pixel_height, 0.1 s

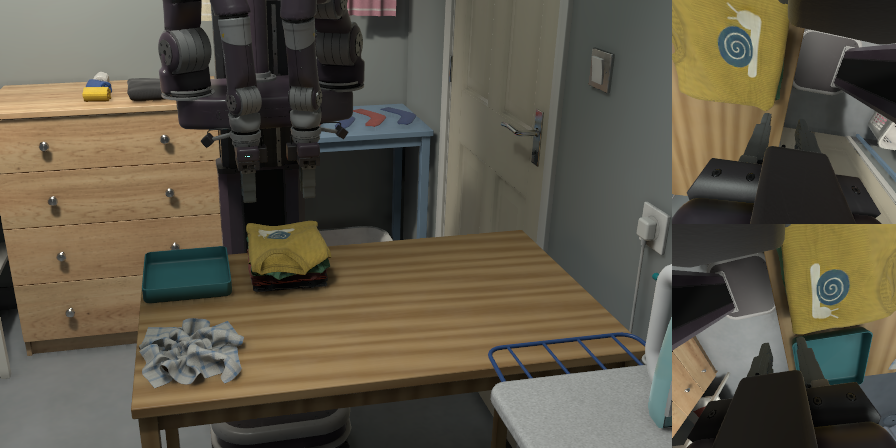R -210 634 1723, 0 100 0, 20 1 -98, 36. L -73 633 1748, 0 100 0, -18 0 98, 36. Base. Camera 792, 0 38 92, 100 1 0

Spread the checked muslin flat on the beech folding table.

R248187175500500500500 L307183175500500500500 B500500500
